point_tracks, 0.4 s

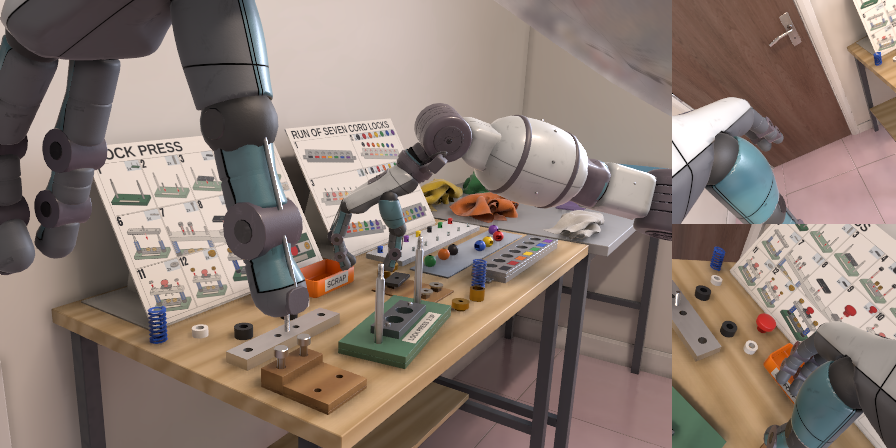R 55 61 1072, -1 97 25, -98 -6 19, 51, tips 21 22 153, 34 96 155, 9 90 155. L -87 12 280, -1 97 24, 88 13 -45, 119, tips 22 14 152, 30 -130 154, 6 -130 154. Base. Camera 387, 2 -97 -24
0: (368.4, 190.6, 1.042)
1: (386.9, 259.7, 1.065)
2: (346.7, 256.7, 1.079)
3: (0.021, 0.022, 0.153)
4: (0.034, 0.096, 0.155)
5: (0.009, 0.090, 0.155)
10: (125.3, -33.8, 0.251)
11: (270.8, 273.4, 0.248)
12: (41.4, 228.6, 0.311)
13: (0.022, 0.014, 0.152)
14: (0.030, -0.130, 0.154)
15: (0.006, -0.130, 0.154)
base: (0.000, 0.000, 0.000)

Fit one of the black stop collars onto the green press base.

0: (350.5, 193.4, 1.018)
1: (365.6, 262.9, 1.046)
2: (332.9, 262.0, 1.049)
3: (0.021, 0.030, 0.153)
4: (0.034, 0.085, 0.155)
5: (0.009, 0.085, 0.155)
10: (125.1, -33.7, 0.251)
11: (270.6, 273.5, 0.248)
12: (41.3, 228.6, 0.311)
